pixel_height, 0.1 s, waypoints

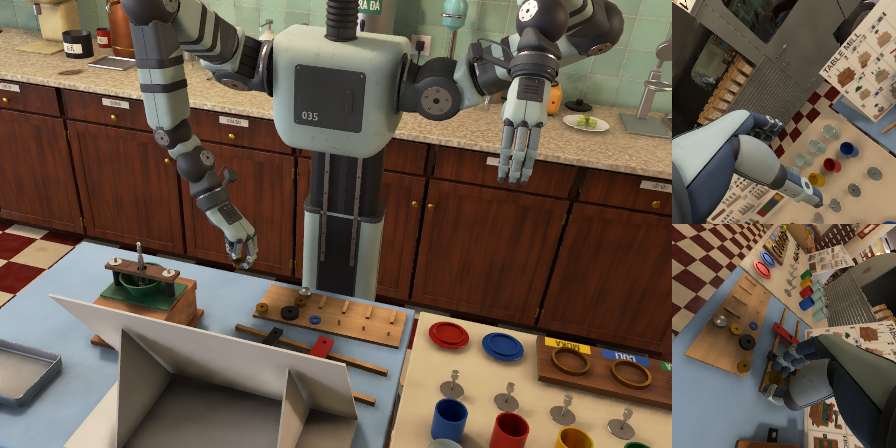R -150 647 951, 0 100 1, 80 1 -60, 17, tips 13 22 104, 20 51 105, 6 53 105, -8 36 47. L 261 331 762, 0 100 0, 25 0 97, 81, tips 13 10 103, 18 -89 104, 3 -89 105, -11 -90 102. Base. Camera 776, 3 51 86, 100 -6 0

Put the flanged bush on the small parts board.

R258273085500470499485t501515496i499493498m500492497r500500500 L506160445 B499499500
